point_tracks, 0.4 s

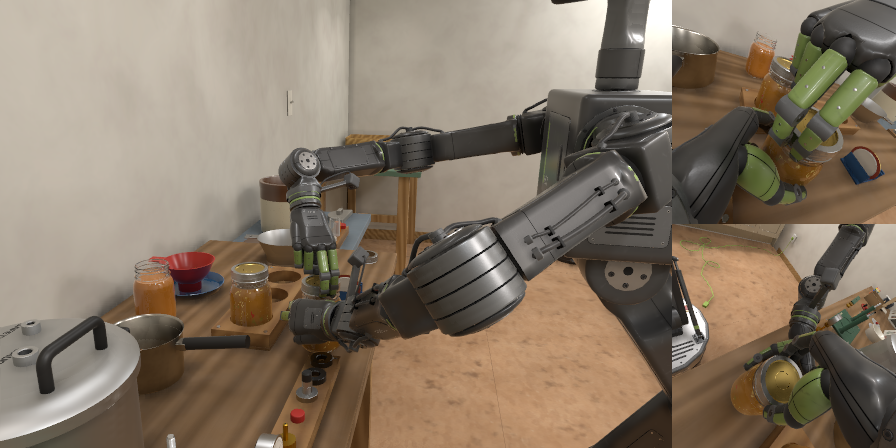R -27 108 971, 0 96 28, 29 27 -92, 65, tips 15 8 125, 24 88 125, 6 88 125, -10 40 58, -21 41 53. L -30 172 982, 16 25 95, 98 6 -18, 72, tips 15 -3 124, 23 -90 126, 7 -90 125, -10 -43 56, -22 -41 51. Base. Camera 500, 1 -96 -27
0: (320.2, 218.7, 0.937)
1: (314.7, 272.9, 1.010)
2: (326.7, 289.9, 0.931)
3: (0.015, 0.008, 0.125)
4: (0.024, 0.088, 0.125)
5: (0.006, 0.088, 0.125)
6: (-0.010, 0.040, 0.058)
7: (-0.021, 0.041, 0.053)
10: (305.4, 308.8, 0.867)
11: (343.4, 317.0, 0.974)
12: (295.4, 312.6, 0.990)
13: (0.015, -0.003, 0.124)
14: (0.023, -0.090, 0.126)
15: (0.007, -0.090, 0.125)
16: (-0.010, -0.043, 0.056)
17: (-0.022, -0.041, 0.051)
base: (0.000, 0.000, 0.000)

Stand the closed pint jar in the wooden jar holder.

0: (320.4, 218.7, 0.939)
1: (324.9, 273.9, 1.005)
2: (316.0, 288.3, 0.939)
3: (0.018, 0.043, 0.118)
4: (0.022, 0.068, 0.124)
5: (0.005, 0.069, 0.121)
6: (-0.011, 0.042, 0.056)
7: (-0.022, 0.042, 0.050)
10: (305.6, 308.6, 0.868)
11: (339.4, 316.4, 0.976)
12: (299.5, 312.7, 0.990)
13: (0.017, -0.034, 0.121)
14: (0.021, -0.076, 0.126)
15: (0.007, -0.076, 0.124)
17: (-0.021, -0.041, 0.051)
